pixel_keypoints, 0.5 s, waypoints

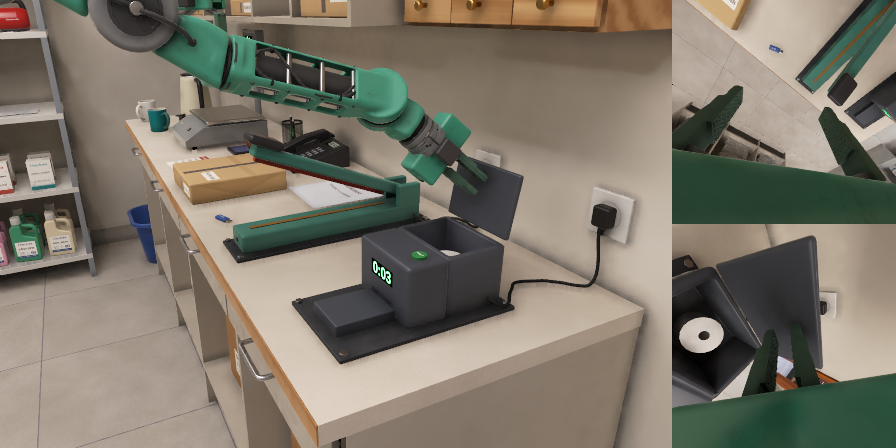R 252 -65 946, 75 54 38, 59 -81 -2, 18. L -283 -371 1171, 2 93 37, 77 22 -60, 104. Base. Camera 1359, -2 -93 -37

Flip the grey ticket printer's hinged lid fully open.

R559355453593452454622398457 L363155500 B500500500
